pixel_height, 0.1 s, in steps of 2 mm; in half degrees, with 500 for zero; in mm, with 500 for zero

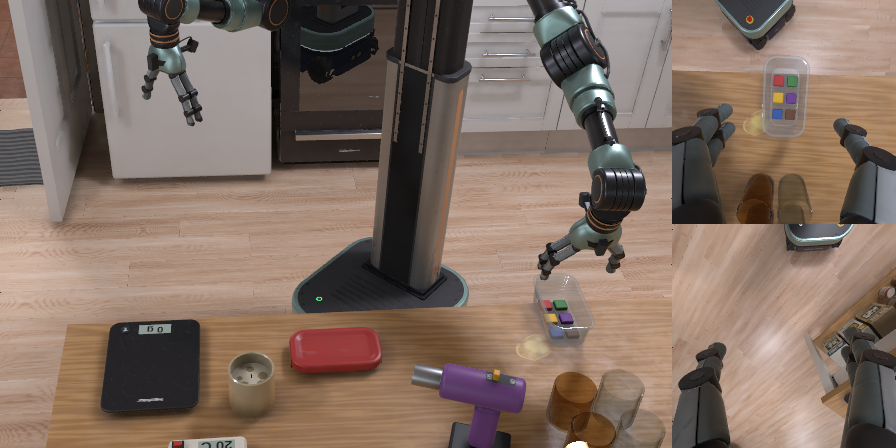R -315 985 1671, 0 100 0, 78 0 -62, 126, tips 0 -75 146, 12 74 147, -12 74 147. L 494 1057 1257, -2 96 28, 100 0 9, 112, tips 0 65 145, 12 -64 147, -12 -64 147. Camera 2005, 3 61 79, 100 -4 0

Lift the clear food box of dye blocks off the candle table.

R170114497500500500500 L574277461500500500501t500500500i500500500m500500500
